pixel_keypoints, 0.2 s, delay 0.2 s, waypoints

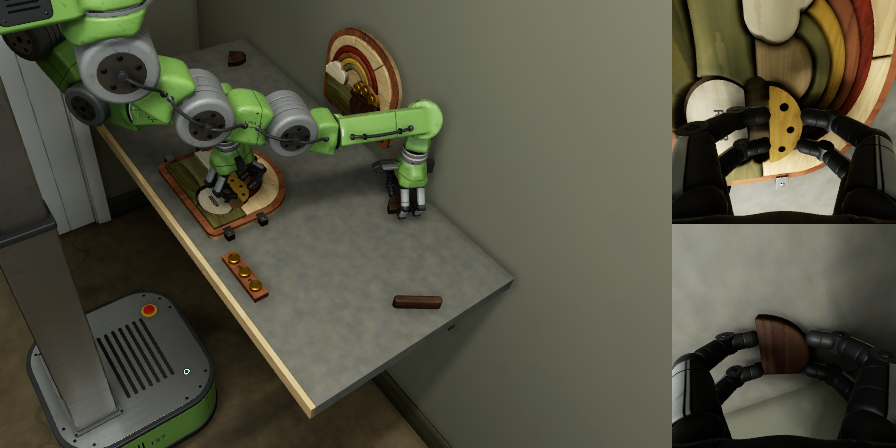R 156 -48 1430, -10 69 72, -21 -72 66, 43, tips 18 -30 132, 18 28 130, -18 28 130, -18 -29 130. L -225 -79 1382, 3 62 79, 80 -49 35, 28, tips 18 23 130, 18 -21 130, -18 -21 131, -18 22 131. Base. Camera 984, 10 -69 -72

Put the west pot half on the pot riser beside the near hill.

R574408495567475498561455492t500505499i500490496m500489496r500511496 L394393500408442498397452502t500499500i500501500m500501500r500499500 B500500500
